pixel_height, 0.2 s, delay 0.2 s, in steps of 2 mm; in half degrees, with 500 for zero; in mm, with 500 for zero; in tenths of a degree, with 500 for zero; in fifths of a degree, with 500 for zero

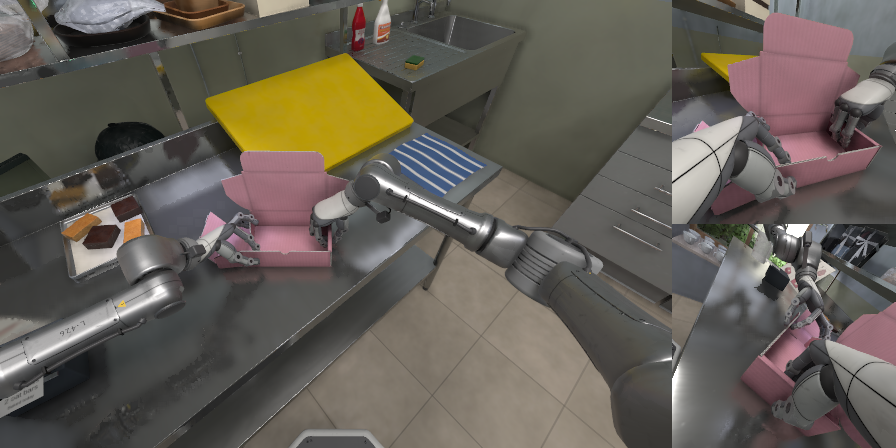R -20 599 468, -5 100 3, -99 -4 -12, 6, tips 16 36 134, 26 59 135, 7 57 134, -11 45 61. L -193 581 407, 64 77 2, 1 2 -100, 47, tips 16 -37 134, 24 -55 133, 14 -145 111, -13 -144 106. Base. Head 0 49. Camera 1476, 0 75 66, 100 0 0

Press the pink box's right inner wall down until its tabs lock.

R327241436496499496494t501515496i498494497m499496498r500501500 L250246464501501506504t499503500i500496500m500500501r500500500 E501500
